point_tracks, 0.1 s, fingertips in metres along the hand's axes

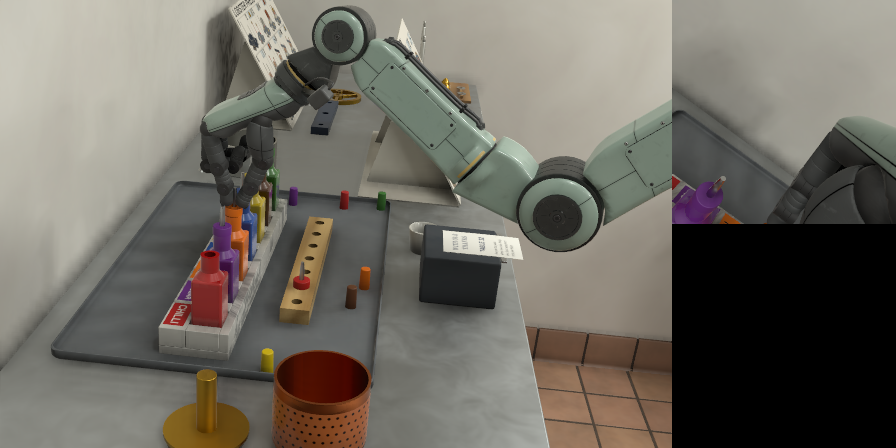R -141 -41 1159, -12 91 40, -99 -16 5, 0, tips 19 41 149, 23 61 150, 8 53 85, -14 49 76. Base. Camera 594, 6 -91 -40
0: (237.3, 107.2, 1.111)
1: (237.6, 193.8, 1.159)
2: (223.1, 191.5, 1.160)
3 thumb: (0.019, 0.041, 0.149)
4 index: (0.023, 0.061, 0.150)
5 middle: (0.008, 0.053, 0.085)
6 ring: (-0.014, 0.049, 0.076)
base: (0.000, 0.000, 0.000)

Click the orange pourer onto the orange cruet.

0: (237.1, 119.2, 1.117)
1: (237.9, 204.9, 1.165)
2: (223.5, 202.7, 1.166)
3 thumb: (0.020, 0.050, 0.146)
4 index: (0.023, 0.056, 0.148)
5 middle: (0.008, 0.053, 0.081)
6 ring: (-0.014, 0.049, 0.073)
